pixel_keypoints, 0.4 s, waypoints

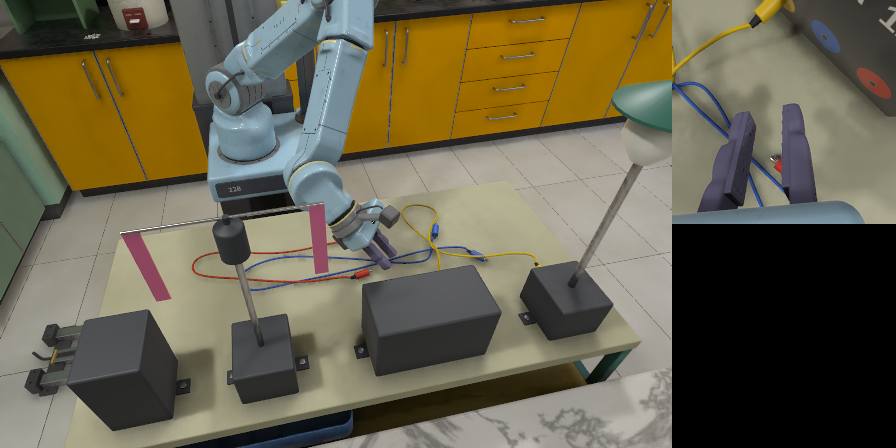R 87 65 740, 65 71 28, -38 63 -68, 21. Base. Camera 631, -3 -73 -68

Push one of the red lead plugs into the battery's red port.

R478512482525548520528573517
